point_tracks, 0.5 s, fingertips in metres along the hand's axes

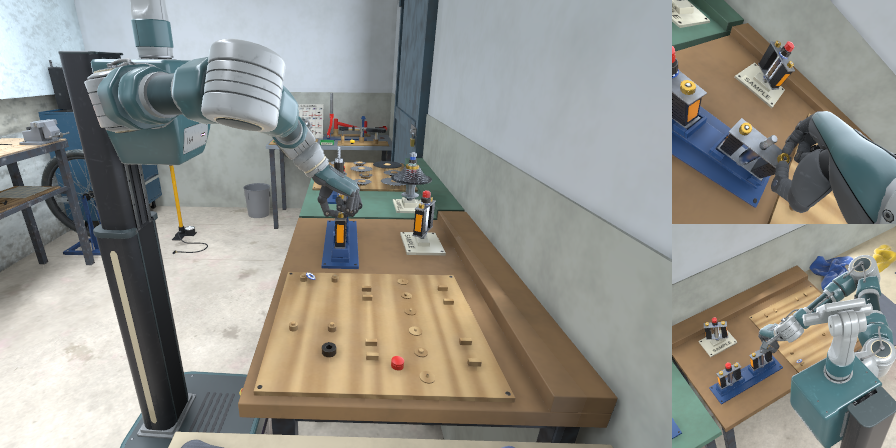R 12 -11 906, -1 92 39, 100 -1 5, 2, tips 18 34 106, 18 58 108, 6 44 71, -9 40 63, -21 40 56. Base. Camera 440, 1 -92 -38
0: (340.9, 168.9, 0.860)
1: (335.6, 218.4, 0.906)
2: (344.7, 218.2, 0.907)
3 thumb: (0.018, 0.034, 0.106)
4 index: (0.018, 0.058, 0.108)
5 middle: (0.006, 0.044, 0.071)
6 ring: (-0.009, 0.040, 0.063)
7 little: (-0.021, 0.040, 0.056)
base: (0.000, 0.000, 0.000)

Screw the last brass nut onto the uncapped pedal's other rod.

0: (339.5, 168.6, 0.863)
1: (336.2, 216.8, 0.915)
2: (341.9, 219.1, 0.901)
3 thumb: (0.019, 0.046, 0.101)
4 index: (0.020, 0.047, 0.102)
5 middle: (0.006, 0.044, 0.065)
6 ring: (-0.009, 0.040, 0.059)
7 little: (-0.021, 0.040, 0.053)
